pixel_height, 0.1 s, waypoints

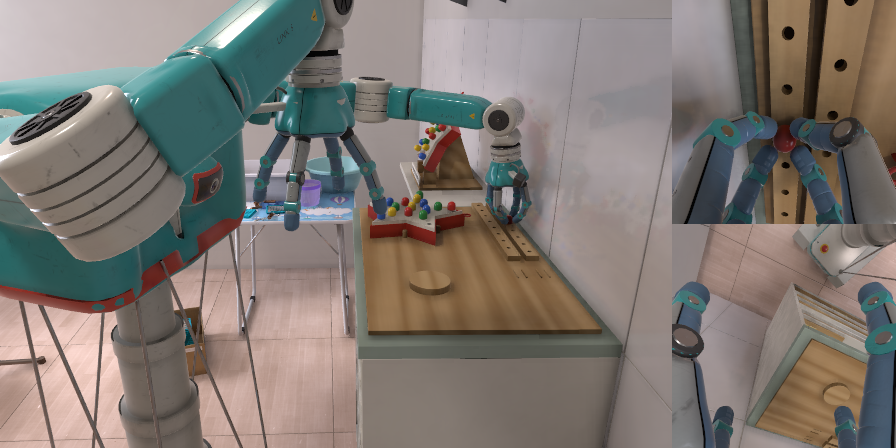R -24 189 579, 0 100 0, 33 0 94, 126, tips 0 -73 123, 72 0 123, 0 72 123, -72 0 123. L 360 398 1074, 14 99 0, -71 10 -70, 18, tips 0 16 123, 16 0 123, 0 -16 123, -16 0 123. Base. Camera 436, -1 36 93, 100 2 0

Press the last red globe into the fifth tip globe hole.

R316197247500499500500 L508216037500500500495t500498500i498500500m500503500r502500500 B501500500
